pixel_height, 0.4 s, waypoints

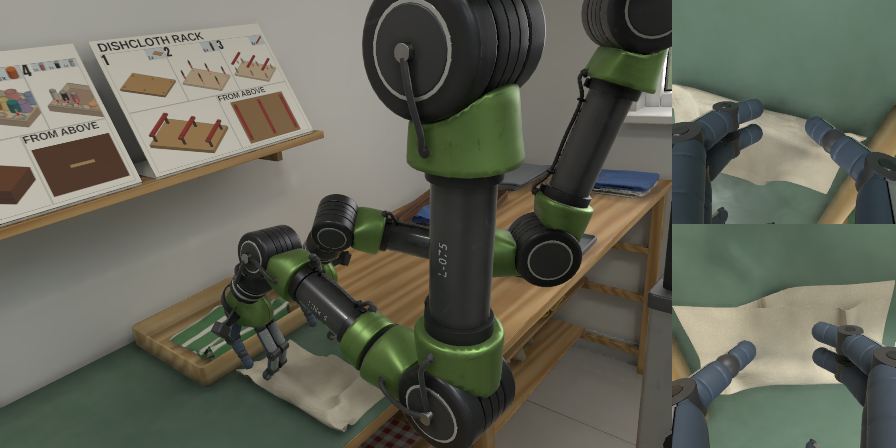R -89 531 883, 0 100 0, 72 0 -69, 45, tips 0 -32 146, 12 31 147, -12 31 147. L -198 530 771, 0 100 0, -85 0 52, 34, tips 0 26 146, 12 -25 147, -12 -25 147. Base. Camera 635, -4 35 94, 99 12 0

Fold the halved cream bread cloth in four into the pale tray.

R322323103500500500499t500500500i500500500m500500500 L280351102500519500512t500506500i500493500m500493500 B500500500
